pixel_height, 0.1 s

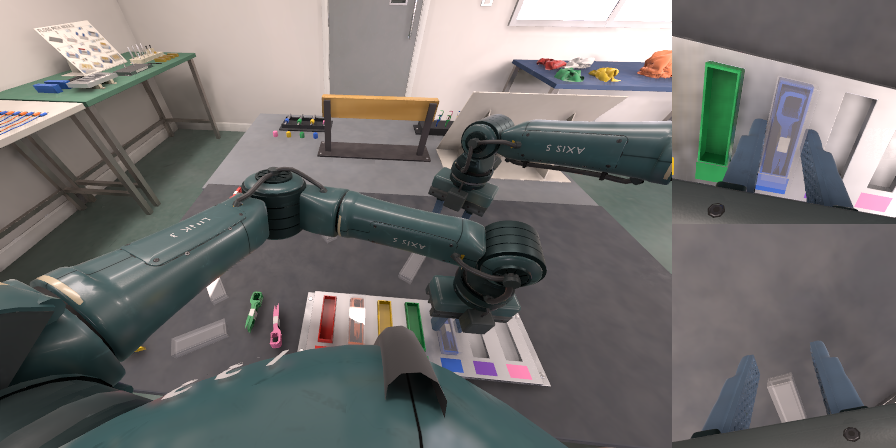R 252 395 383, 0 100 -1, 77 0 -64, 44. L 201 433 172, 0 100 1, 100 0 -9, 30. Base. Head 13 46. Camera 468, 0 72 70, 100 0 0

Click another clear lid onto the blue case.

R445223072500500500500 L446324030500500500492 B500500500
